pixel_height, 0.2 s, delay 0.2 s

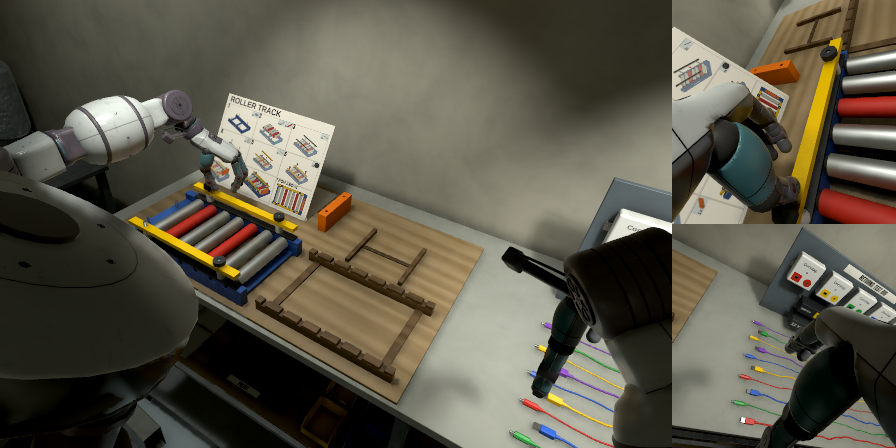R 343 476 375, 0 100 0, 72 0 70, 119, tips 21 -14 152, 30 130 154, 6 130 155. L -287 668 1079, -1 100 0, -99 -1 -12, 33, tips 22 -33 153, 30 -86 154, 6 -86 154. Base. Camera 795, 3 59 81, 100 -6 0

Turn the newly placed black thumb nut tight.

R564352320500500500500t500500500 L210182127500500498502t500502500i500500500m500500500 B500500500
